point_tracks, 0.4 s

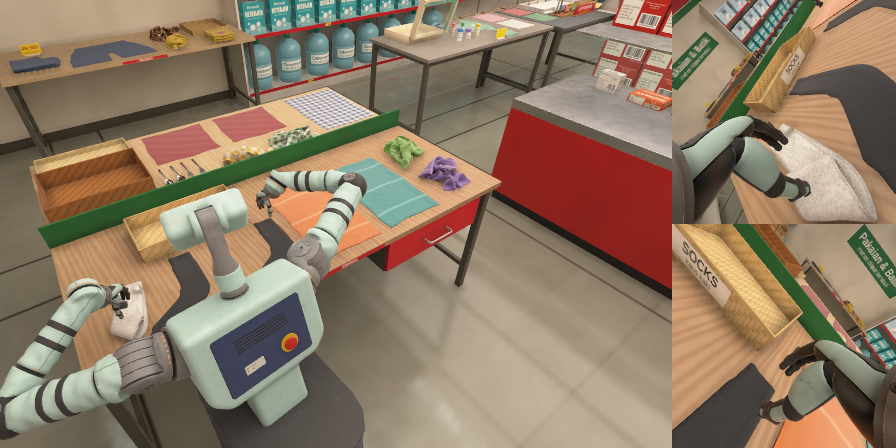R -276 -54 1575, 0 77 64, -65 -49 59, 50, tips 13 8 105, 17 71 105, 4 71 106. L -642 248 1218, -1 74 68, 15 67 -73, 54, tips 13 -6 105, 18 -73 105, 3 -73 105. Base. Camera 1814, 0 -77 -64
0: (260.9, 183.6, 1.498)
1: (269.4, 213.4, 1.554)
2: (259.6, 205.0, 1.596)
3: (0.013, 0.008, 0.105)
4: (0.017, 0.071, 0.105)
5: (0.004, 0.071, 0.106)
10: (107.7, 279.7, 1.137)
11: (119.6, 315.4, 1.191)
12: (125.2, 295.3, 1.245)
13: (0.013, -0.006, 0.105)
14: (0.018, -0.073, 0.105)
15: (0.003, -0.073, 0.105)
base: (0.000, 0.000, 0.000)

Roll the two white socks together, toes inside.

0: (261.0, 183.6, 1.498)
1: (269.5, 213.4, 1.554)
2: (259.7, 205.0, 1.595)
4: (0.017, 0.070, 0.105)
10: (104.9, 288.0, 1.123)
11: (118.0, 320.3, 1.188)
12: (124.7, 302.2, 1.231)
13: (0.013, -0.010, 0.105)
14: (0.018, -0.069, 0.105)
15: (0.004, -0.070, 0.105)
